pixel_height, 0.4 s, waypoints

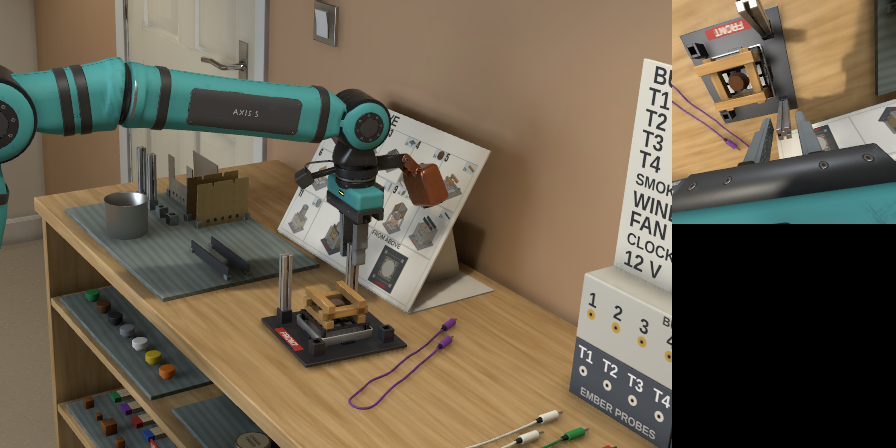R 55 685 1627, 1 100 0, -45 1 90, 32. Base. Camera 795, 2 36 93, 100 -4 0

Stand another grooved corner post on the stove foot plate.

R350231145500500500499 B500500500
